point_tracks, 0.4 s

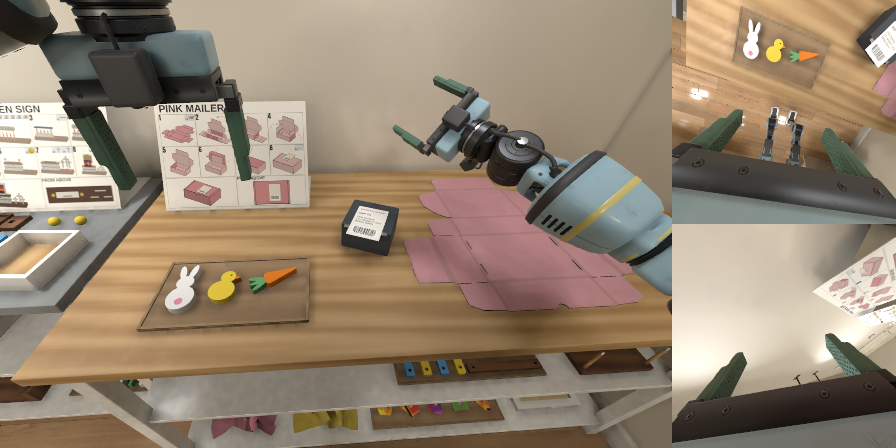R 170 -239 557, -62 -63 48, -64 75 17, 110. L -160 -56 289, 0 78 63, 99 -10 13, 110. Base. Head -9 39. Camera 480, 0 -78 -63
0: (467.8, 133.7, 0.500)
1: (440.3, 79.3, 0.546)
2: (396.6, 131.8, 0.568)
10: (131.6, 32.8, 0.213)
11: (247.6, 165.7, 0.297)
12: (118.1, 175.3, 0.281)
base: (0.000, 0.000, 0.000)
head: (-0.163, 0.681)

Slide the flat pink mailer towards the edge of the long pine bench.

0: (441.9, 146.4, 0.525)
1: (393.3, 104.3, 0.566)
2: (385.0, 165.8, 0.625)
10: (131.5, 32.5, 0.213)
11: (247.7, 165.5, 0.297)
12: (118.1, 175.2, 0.281)
